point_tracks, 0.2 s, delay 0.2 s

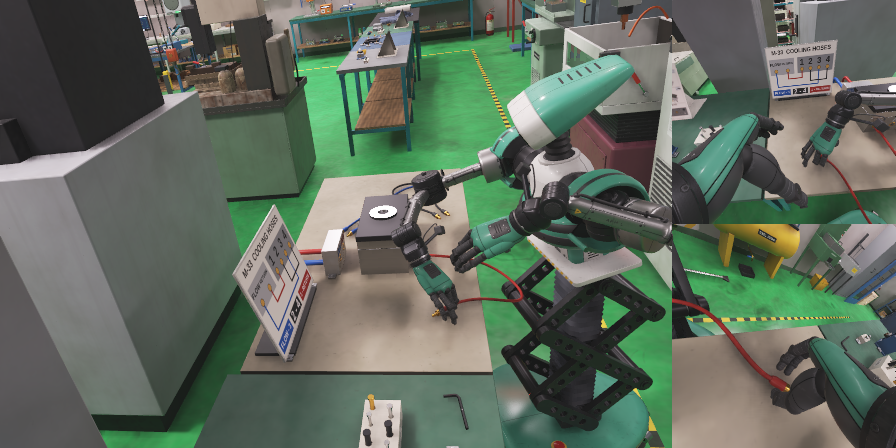R 289 223 1376, 17 87 47, 54 32 -78, 28, tips 15 25 124, 24 68 125, 6 68 125, -15 120 109, -34 107 94. L 322 64 1135, 7 54 84, 99 -16 2, 96, tips 15 12 123, 21 -106 124, 4 -106 125, -13 -107 122, -28 -104 102. Base. Camera 880, -14 -88 -45
0: (438.7, 269.1, 1.320)
1: (436.0, 301.9, 1.395)
2: (448.4, 309.8, 1.357)
3: (0.015, 0.025, 0.124)
4: (0.024, 0.068, 0.125)
5: (0.006, 0.068, 0.125)
6: (-0.015, 0.120, 0.109)
7: (-0.034, 0.107, 0.094)
10: (489.7, 223.0, 1.034)
11: (505.4, 247.6, 1.136)
12: (454.2, 256.2, 1.134)
13: (0.015, 0.012, 0.123)
14: (0.021, -0.106, 0.124)
15: (0.004, -0.106, 0.125)
16: (-0.013, -0.107, 0.122)
17: (-0.028, -0.104, 0.102)
base: (0.000, 0.000, 0.000)

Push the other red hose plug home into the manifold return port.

0: (438.7, 272.0, 1.323)
1: (436.0, 304.5, 1.398)
2: (448.3, 312.5, 1.361)
5: (0.007, 0.067, 0.125)
6: (-0.016, 0.126, 0.108)
7: (-0.035, 0.112, 0.093)
10: (489.7, 222.9, 1.034)
11: (505.4, 247.5, 1.136)
12: (454.2, 256.1, 1.134)
